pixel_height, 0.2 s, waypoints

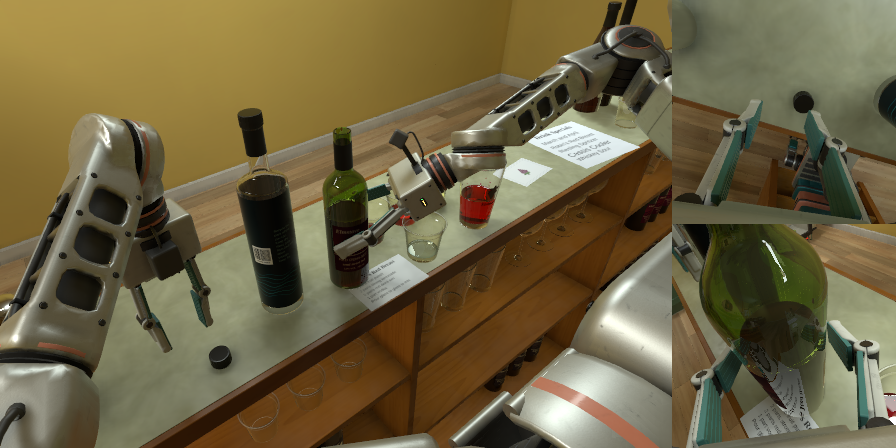R -17 455 611, -86 50 -9, -10 0 99, 97. L -241 463 415, 1 100 -1, 74 0 68, 52. Camera 568, -3 59 81, 100 5 0

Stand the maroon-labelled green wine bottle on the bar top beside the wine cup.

R340229113 L182324105
